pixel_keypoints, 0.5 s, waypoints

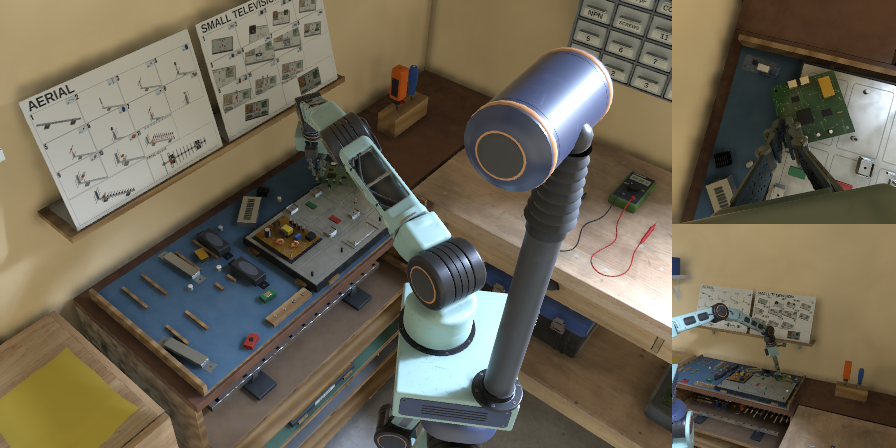R -51 -159 1953, 5 49 87, 98 13 -13, 7. Base. Camera 1299, 1 -74 -68

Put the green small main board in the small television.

R486381504494414504499418501 B500500500
